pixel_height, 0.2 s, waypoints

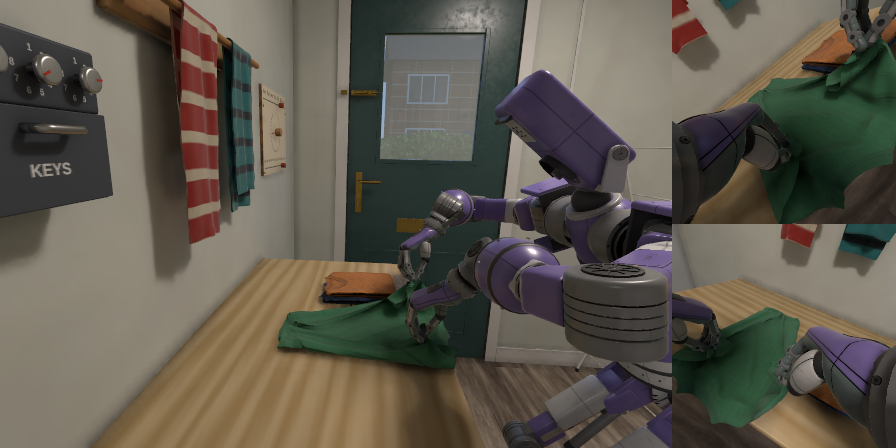R 224 341 908, 3 94 -34, -100 0 -8, 0, tips 15 49 120, 23 54 124, 3 55 124, -13 52 121. L 206 401 721, -1 100 6, 94 3 -33, 0, tips 16 -48 121, 20 -60 126, 5 -50 122, -13 -53 122. Base. Camera 449, 0 21 98, 100 -2 0

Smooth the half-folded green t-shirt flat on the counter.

R415276107t503516492i498488494m501494497r500500500 L422327053502496499500t502482491i499519492m500501499r500501500
